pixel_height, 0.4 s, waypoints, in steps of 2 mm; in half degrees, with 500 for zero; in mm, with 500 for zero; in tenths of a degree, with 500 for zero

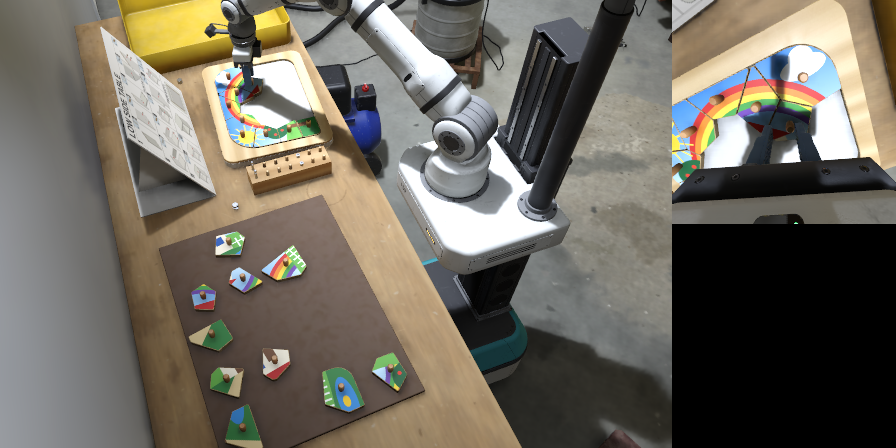R -257 1151 1380, 0 100 0, 5 0 100, 30. Base. Camera 2078, -1 80 60, 100 1 0

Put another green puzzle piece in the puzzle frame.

R227109470500498500500
